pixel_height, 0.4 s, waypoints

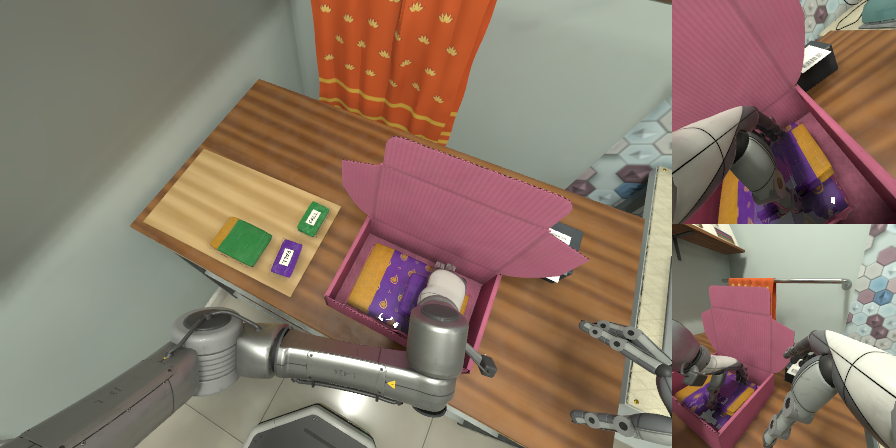R 331 512 13, -48 79 38, 30 -26 92, 104, tips 9 -10 133, 25 113 135, 6 113 135, -11 114 131. L 183 674 144, -1 100 0, -47 0 -88, 90, tips 10 2 134, 25 -105 136, 7 -104 136, -11 -103 131. Base. Camera 729, -3 90 44, 100 4 0

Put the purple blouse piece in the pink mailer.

R585372217500500500499t500500500i500500500m501500500r500500500 L436304051500500499485t498464499i499517502m500512500r500506501 B500500500
